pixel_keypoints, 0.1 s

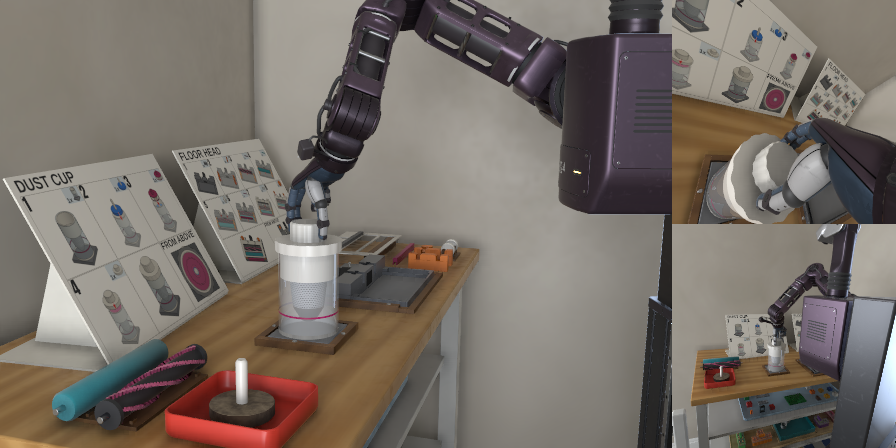R -42 6 1124, 0 98 18, -58 -15 80, 62, tips 13 1 105, 20 76 106, 5 75 105, -9 35 49, -18 34 44. Base. Camera 381, 0 -98 -18

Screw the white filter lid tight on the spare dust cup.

R473390501497509512449502489t499501500i500501500m500501500r500499505l500499505 B500500500
